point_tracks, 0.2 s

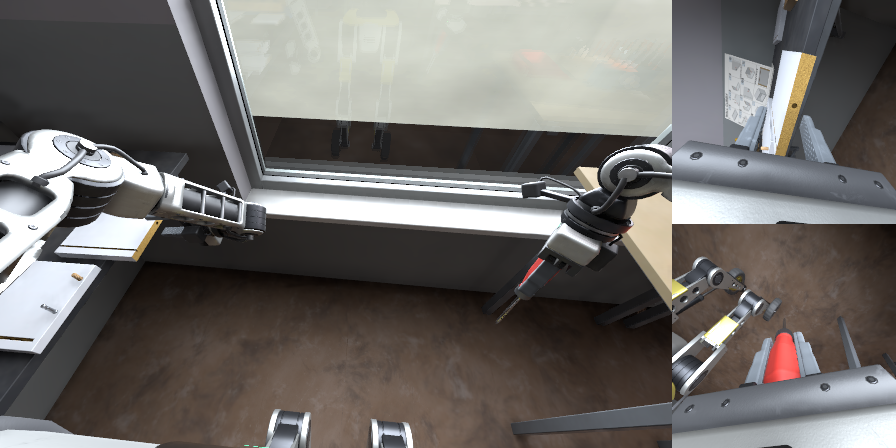R 327 99 450, -18 78 60, 72 -31 62, 27. L -382 0 588, -99 4 15, 15 64 75, 45. Base. Head 5 50. Camera 1278, 0 -64 -77
0: (583.9, 226.8, 0.377)
1: (527.0, 288.5, 0.435)
2: (534.4, 275.9, 0.464)
10: (210.5, 220.6, 0.570)
11: (169.3, 232.2, 0.613)
12: (150.3, 213.0, 0.564)
base: (0.000, 0.000, 0.000)
head: (0.085, 0.881)

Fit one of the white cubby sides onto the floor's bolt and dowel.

0: (584.2, 226.7, 0.377)
1: (528.1, 287.1, 0.438)
2: (533.9, 277.2, 0.461)
10: (208.2, 230.0, 0.592)
11: (163.2, 236.1, 0.624)
12: (147.8, 217.8, 0.574)
